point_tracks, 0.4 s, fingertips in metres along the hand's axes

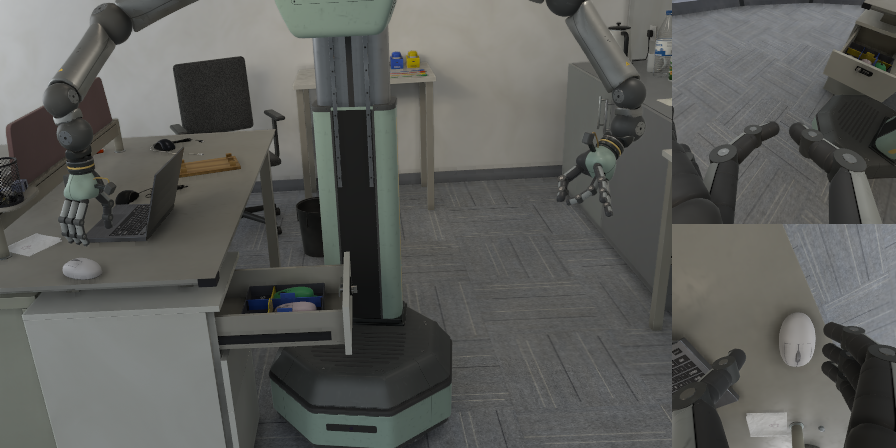R -575 14 1650, 4 93 37, -43 36 -83, 80, tips 0 -50 145, 23 48 147, 0 48 147, -23 48 147. L 538 -62 1618, -67 73 -16, -51 -29 81, 10, tips 0 15 145, 23 -102 129, 0 -12 147, -23 -101 131. Base. Camera 912, -6 -92 -38
0: (83.1, 180.9, 1.605)
1: (106.9, 221.5, 1.691)
2: (76.6, 236.9, 1.608)
3 thumb: (0.000, -0.050, 0.145)
4 index: (0.023, 0.048, 0.147)
5 middle: (0.000, 0.048, 0.147)
6 ring: (-0.023, 0.048, 0.147)
10: (598.1, 159.7, 1.638)
11: (561.8, 194.8, 1.630)
12: (571.8, 198.1, 1.606)
13 thumb: (0.000, 0.015, 0.145)
14 index: (0.023, -0.102, 0.129)
15 middle: (0.000, -0.012, 0.147)
16 ring: (-0.023, -0.101, 0.131)
base: (0.000, 0.000, 0.000)

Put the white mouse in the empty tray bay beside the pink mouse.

0: (72.7, 181.9, 1.599)
1: (96.5, 222.3, 1.687)
2: (64.8, 237.8, 1.604)
10: (598.1, 159.7, 1.638)
11: (561.8, 194.8, 1.631)
12: (571.9, 198.1, 1.606)
15 middle: (0.000, -0.013, 0.147)
16 ring: (-0.023, -0.103, 0.129)
